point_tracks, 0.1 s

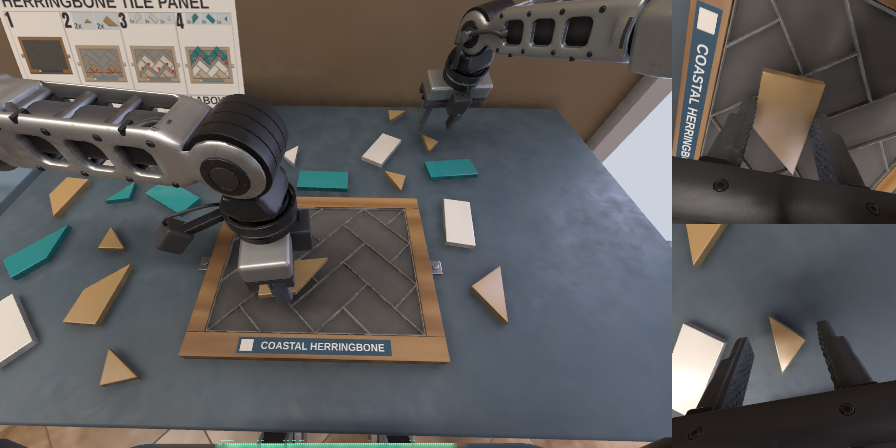R 215 -218 607, -3 33 94, 100 -7 6, 55. L -72 68 381, 0 60 80, -12 -79 60, 47. Base. Head 0 53. Camera 405, 0 -61 -80
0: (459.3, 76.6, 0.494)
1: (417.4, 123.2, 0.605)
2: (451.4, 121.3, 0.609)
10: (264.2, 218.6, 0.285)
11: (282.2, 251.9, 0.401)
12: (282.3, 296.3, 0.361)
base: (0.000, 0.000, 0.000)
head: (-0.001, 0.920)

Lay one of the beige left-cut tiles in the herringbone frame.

0: (459.6, 76.5, 0.493)
1: (417.6, 123.1, 0.604)
2: (451.6, 121.3, 0.609)
10: (306.3, 227.7, 0.278)
11: (319.1, 262.5, 0.390)
12: (308.4, 301.4, 0.356)
